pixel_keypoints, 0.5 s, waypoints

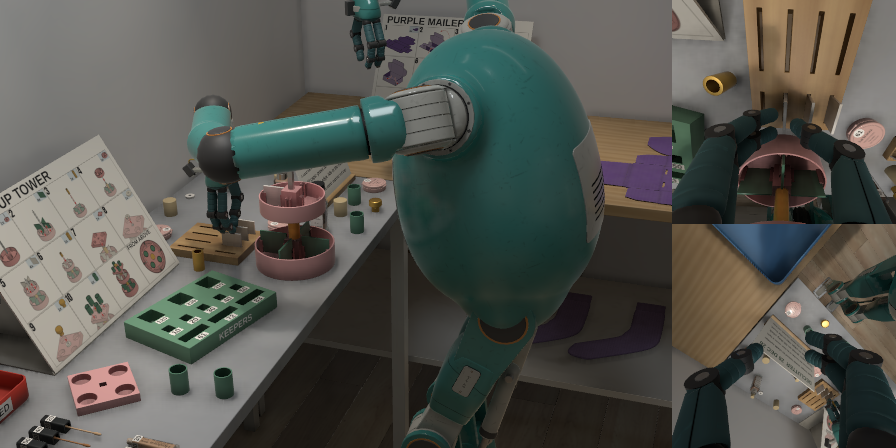R 69 -373 2219, 5 91 42, 42 37 -83, 46, tips 0 -32 145, 12 31 147, -12 31 147. L -215 -1 2011, 10 91 39, 36 -40 84, 13, tips 0 15 145, 12 -14 146, -12 -14 146. Base. Camera 914, -4 -90 -42

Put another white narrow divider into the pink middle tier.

R528172500522245501537256499t500500500i500500500m500500500 L386431504398508503392516506t500500500i500500500m500499500 B500500500
